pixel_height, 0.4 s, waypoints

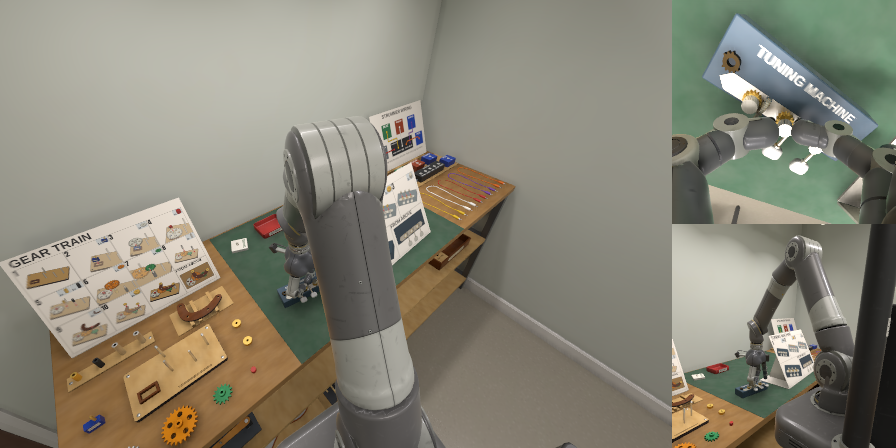R -99 718 536, 0 100 0, 42 0 91, 9, tips 0 -16 157, 30 107 171, 0 16 160, -30 105 171. Base. Camera 767, 0 65 76, 100 0 0

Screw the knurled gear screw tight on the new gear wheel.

R304285049500501500506t500497500i500504497m500502500r500505497 B500500500
